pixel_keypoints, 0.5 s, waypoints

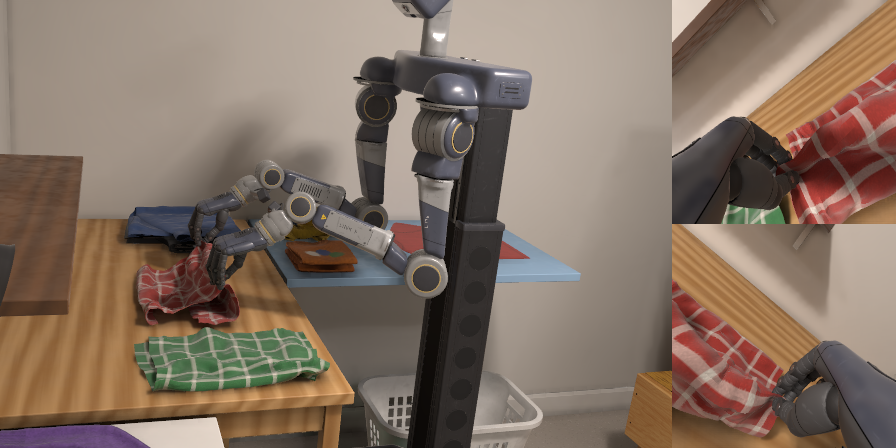R -333 43 1877, -33 93 17, -88 -25 -40, 0, tips 15 43 122, 20 56 126, 4 53 125, -13 48 122, -27 50 109. L -251 122 1622, -34 92 19, 91 26 33, 0, tips 20 -44 123, 23 -57 127, 4 -46 122, -13 -47 122, -28 -49 109. Base. Camera 1493, 9 -96 -27

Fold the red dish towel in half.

R396476511384544510378541510t504526487i500479491m501491496l500500500 L419529512405605511396601511t499473486i497522490m500502498r500500500l500500500 B500500500
